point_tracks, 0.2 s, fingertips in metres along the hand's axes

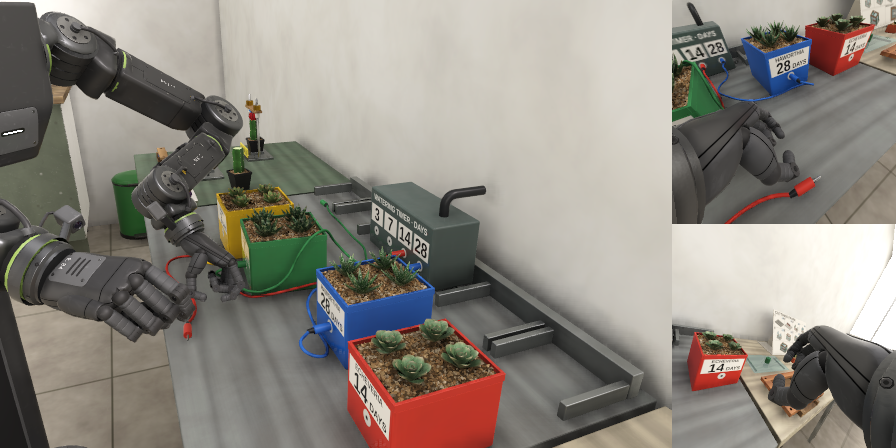R -150 97 493, 62 68 39, 73 -32 -60, 11, tips 14 23 91, 15 56 91, 5 37 63, -8 34 55, -18 33 50. L -194 125 818, -2 98 -20, -98 -6 -19, 11, tips 14 -23 91, 15 -56 91, 5 -37 62, -8 -34 56, -18 -33 50. Base. Camera 1300, 1 -92 -38
0: (74.2, 240.7, 0.445)
1: (168.3, 328.0, 0.502)
2: (186.3, 321.5, 0.483)
3 thumb: (0.014, 0.023, 0.091)
4 index: (0.015, 0.056, 0.091)
5 middle: (0.005, 0.037, 0.063)
6 ring: (-0.008, 0.034, 0.055)
7 little: (-0.018, 0.033, 0.050)
10: (217.5, 227.9, 0.841)
11: (202.2, 302.1, 0.815)
12: (222.4, 302.8, 0.821)
13 thumb: (0.014, -0.023, 0.091)
14 index: (0.015, -0.056, 0.091)
15 middle: (0.005, -0.037, 0.062)
16 ring: (-0.008, -0.034, 0.056)
17 little: (-0.018, -0.033, 0.050)
base: (0.000, 0.000, 0.000)

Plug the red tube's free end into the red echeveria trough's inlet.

0: (74.0, 240.5, 0.446)
1: (168.0, 327.9, 0.502)
2: (186.1, 321.4, 0.483)
3 thumb: (0.015, 0.022, 0.090)
7 little: (-0.018, 0.033, 0.049)
10: (194.2, 230.0, 0.849)
11: (185.5, 304.5, 0.829)
12: (205.4, 303.4, 0.834)
17 little: (-0.017, -0.033, 0.050)
